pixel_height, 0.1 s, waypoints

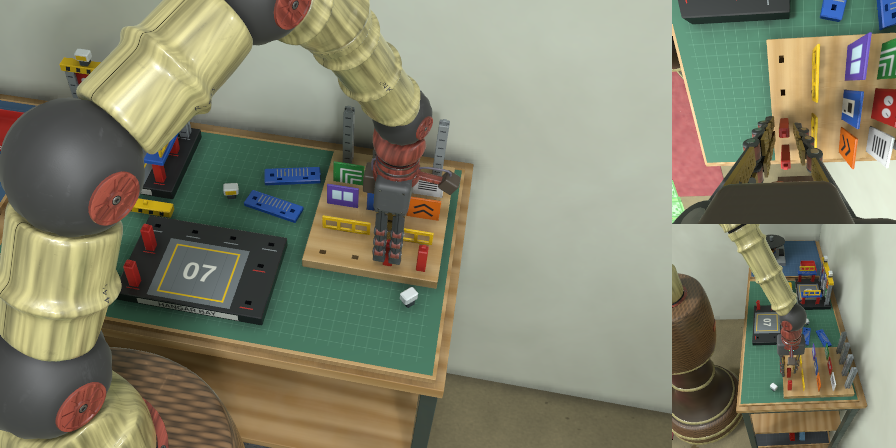R 93 1009 813, -1 100 -1, 20 1 98, 30. Base. Camera 1094, 0 76 65, 100 -1 0

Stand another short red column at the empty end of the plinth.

R388245078500499499500 B501500500
